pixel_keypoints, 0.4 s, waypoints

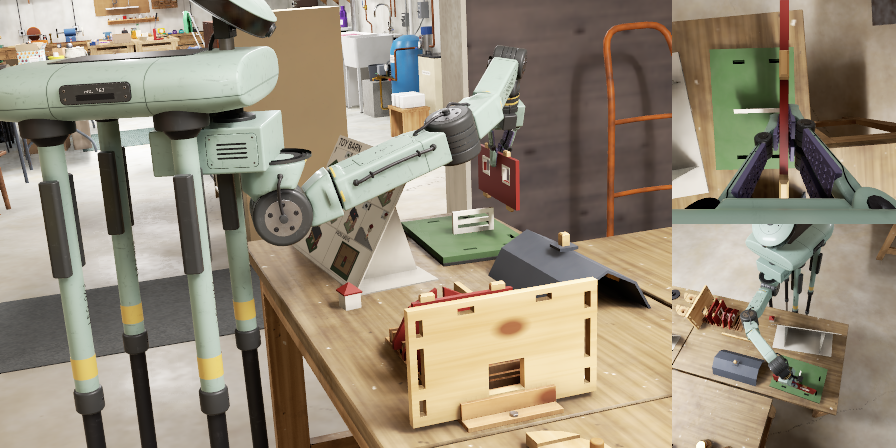R 384 -155 2059, 0 83 55, 98 -11 16, 8. Base. Camera 614, -7 -96 -26

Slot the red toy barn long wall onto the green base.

R665364514656430514663429514 B499500500
